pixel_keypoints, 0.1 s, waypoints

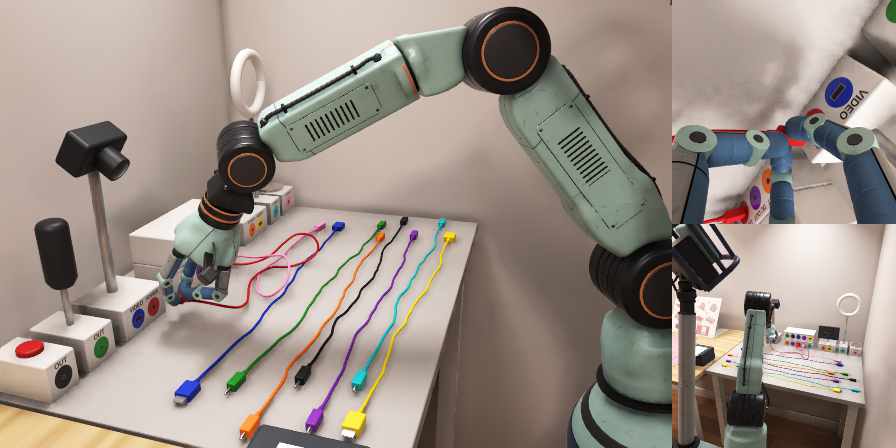R -229 107 879, -44 78 45, -84 -53 9, 3, tips 0 -5 133, 11 3 145, -11 4 146. Base. Camera 446, -2 -94 -35

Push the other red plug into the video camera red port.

R373520500351616500340606500t500501499i482493490m519492489 B501500500
